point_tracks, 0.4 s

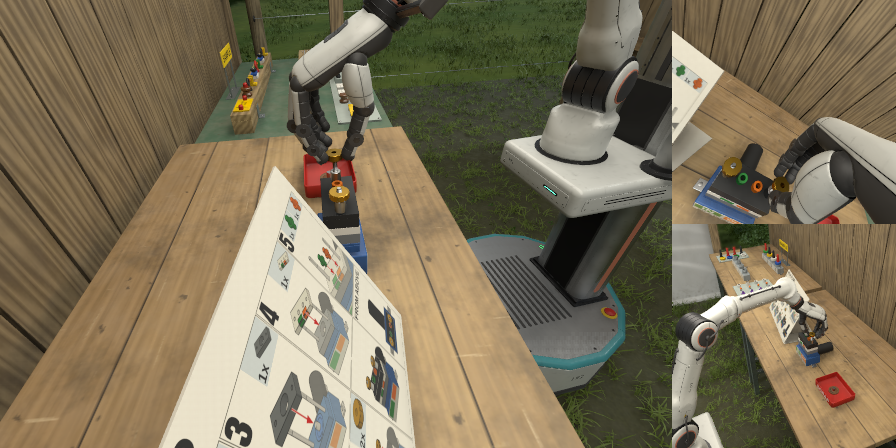R -4 -120 544, 6 78 63, -100 3 6, 21, tips 22 44 176, 30 86 178, 6 87 178, -18 80 173, -39 83 155. Camera 439, -6 -78 -63
0: (326.7, 69.9, 0.469)
1: (345.2, 148.1, 0.543)
2: (320.0, 149.3, 0.545)
3: (0.022, 0.044, 0.176)
4: (0.030, 0.086, 0.178)
5: (0.006, 0.087, 0.178)
6: (-0.018, 0.080, 0.173)
7: (-0.039, 0.083, 0.155)

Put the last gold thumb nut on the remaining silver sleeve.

0: (326.4, 72.0, 0.470)
1: (340.2, 150.0, 0.544)
2: (324.4, 150.7, 0.546)
3: (0.022, 0.053, 0.175)
4: (0.029, 0.080, 0.176)
5: (0.005, 0.083, 0.176)
